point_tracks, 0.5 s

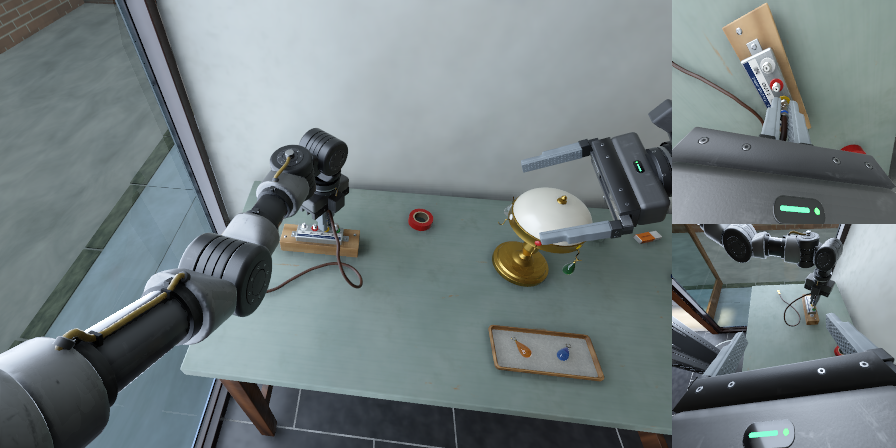R 283 -35 493, -86 21 47, 6 -87 49, 110. L -24 -2 838, 0 65 76, 67 -57 49, 11. Camera 710, 0 -65 -76
0: (649.2, 173.9, 0.437)
1: (550.6, 239.3, 0.461)
2: (529.1, 160.9, 0.525)
10: (323.3, 184.8, 0.747)
11: (329.1, 218.6, 0.845)
12: (320.2, 225.9, 0.830)

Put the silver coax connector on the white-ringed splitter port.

0: (649.4, 173.9, 0.437)
1: (550.7, 239.4, 0.461)
2: (529.3, 160.9, 0.525)
10: (323.5, 184.5, 0.745)
11: (324.0, 217.8, 0.844)
12: (325.5, 226.3, 0.827)
